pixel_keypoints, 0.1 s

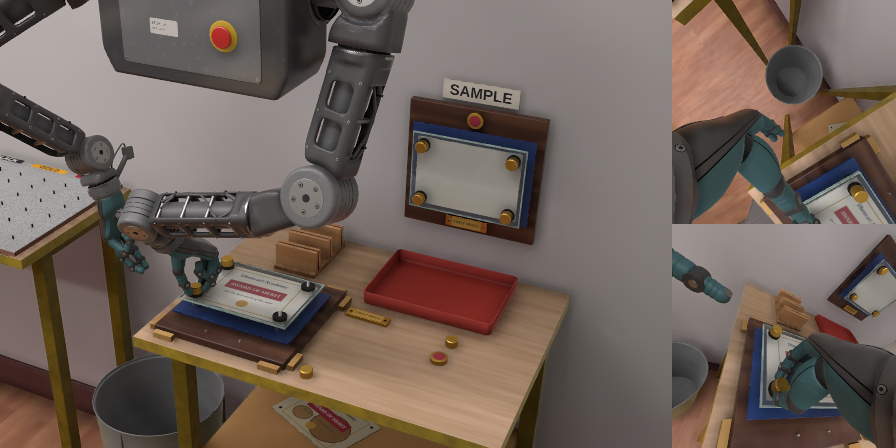R -270 121 1778, -1 88 47, 77 -29 57, 15, tips 15 32 124, 25 62 126, 6 61 125, -10 43 56. L -373 49 1864, 78 62 -8, 47 -66 -59, 96, tips 15 12 123, 24 -106 124, 6 -106 125, -10 -41 66. Base. Camera 1025, 1 -88 -47

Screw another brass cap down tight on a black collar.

R356509500355593502365588498t503519494i497489497m500494498r500500500 L271479500t500500500i500500501m500500500r500500500 B500500500
